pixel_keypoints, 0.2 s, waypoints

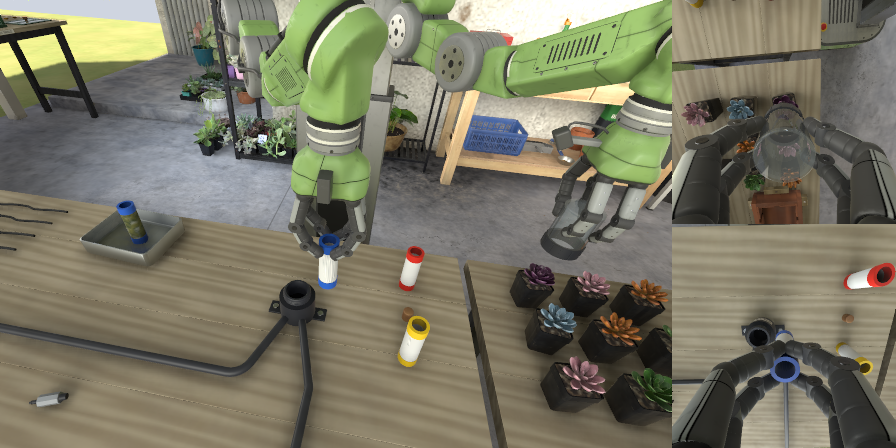R -10 26 456, -4 78 63, 99 13 -10, 0, tips 19 -5 146, 18 8 146, -18 13 146, -18 -11 146. L 366 -3 483, -5 77 63, 27 -60 75, 35, tips 19 26 146, 18 -26 146, -18 -25 146, -18 26 146. Base. Camera 477, 5 -77 -63

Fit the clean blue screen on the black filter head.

R465418507459526506473529507t500503499i500495498m500495498r500505498 L788387500734484488743507512t499490497i500517494m500516495r501482494 B500500500
